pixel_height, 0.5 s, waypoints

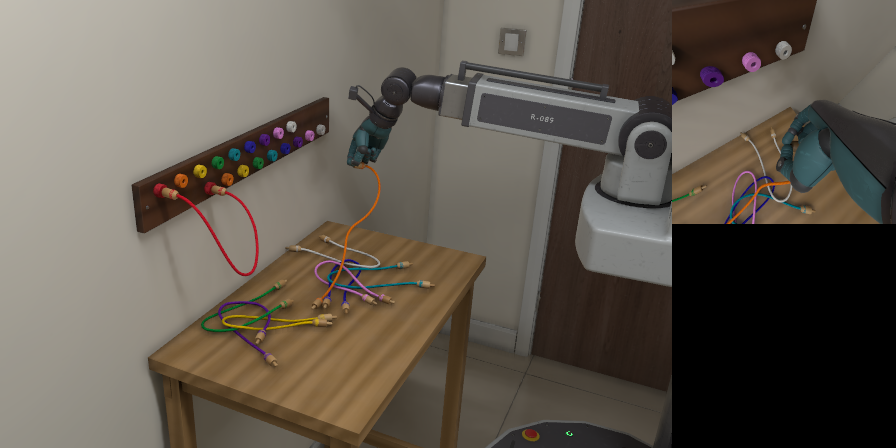R 38 561 1542, -39 85 -36, -12 35 93, 0, tips 14 42 102, 20 54 102, 7 32 69, -8 29 64, -17 31 56. Base. Camera 784, 0 42 91, 100 -1 0

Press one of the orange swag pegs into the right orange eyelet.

R375167187501473500501t508525474i505479480m500500500r500500499l500500500 B500500500
